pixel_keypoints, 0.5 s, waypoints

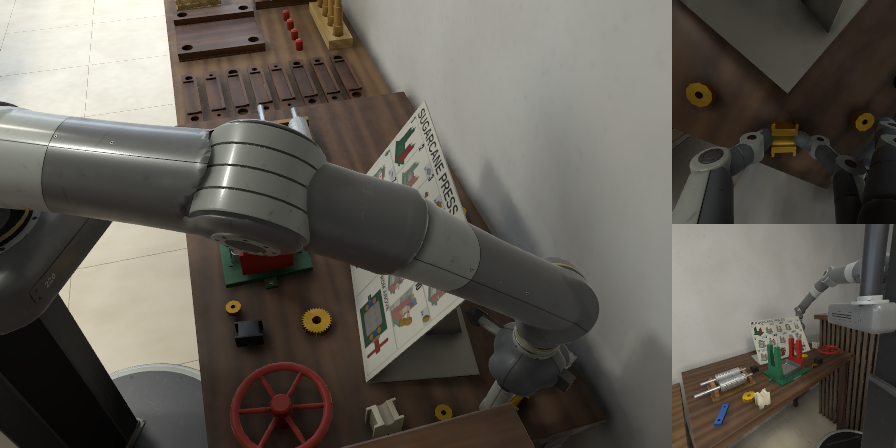R 279 269 870, 6 64 76, 73 -55 40, 26, tips 0 -26 175, 30 117 163, 0 23 177, -30 116 165. Base. Camera 845, 0 -69 -73

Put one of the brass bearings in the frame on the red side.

R731675370705742390709722384t500527489i500485510m500458478r500490507 B500500500
